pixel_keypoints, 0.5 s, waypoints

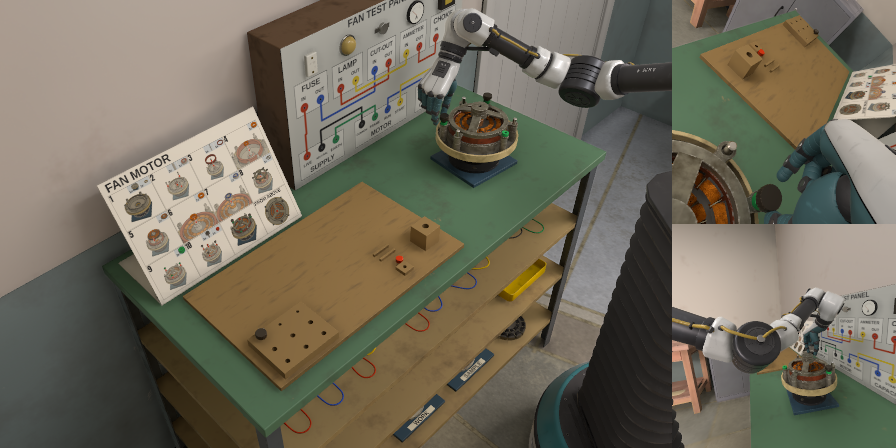R 259 -269 1688, 4 74 67, -60 56 -58, 16, tips 12 24 125, 16 67 126, 6 43 74, -10 40 66, -21 39 59. Base. Camera 1098, -4 -74 -67

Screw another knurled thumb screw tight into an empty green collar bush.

R611279492611339491606347493t506503499i500500500m500500500r500500499l500500500 B500500500
